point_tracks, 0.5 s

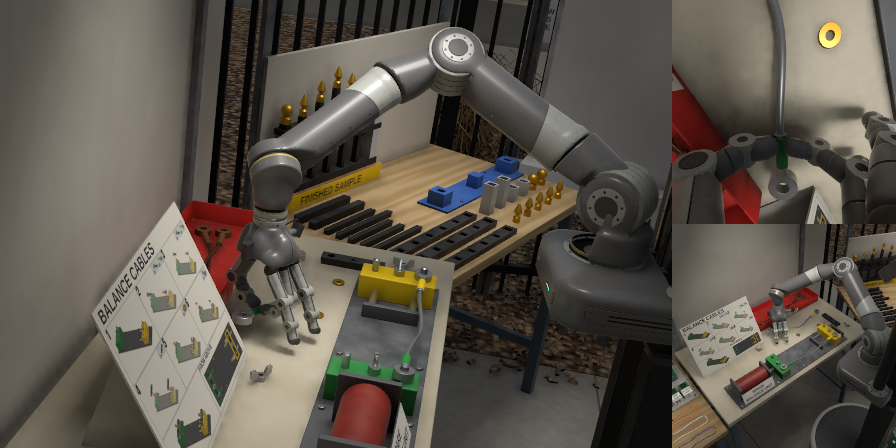R -136 159 1908, -11 93 36, 80 30 -52, 6, tips 0 -19 157, 30 99 175, 0 10 160, -30 100 175. Camera 1751, 13 -92 -38
0: (266.1, 249.8, 1.864)
1: (255.3, 307.5, 1.914)
2: (266.0, 312.3, 1.901)
3: (0.000, -0.019, 0.157)
4: (0.030, 0.099, 0.175)
5: (0.000, 0.010, 0.160)
6: (-0.030, 0.100, 0.175)

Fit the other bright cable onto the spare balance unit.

0: (267.1, 239.3, 1.856)
1: (256.5, 298.6, 1.902)
2: (267.0, 300.8, 1.898)
3: (0.000, -0.008, 0.151)
4: (0.030, 0.095, 0.176)
5: (0.000, -0.008, 0.148)
6: (-0.030, 0.095, 0.176)
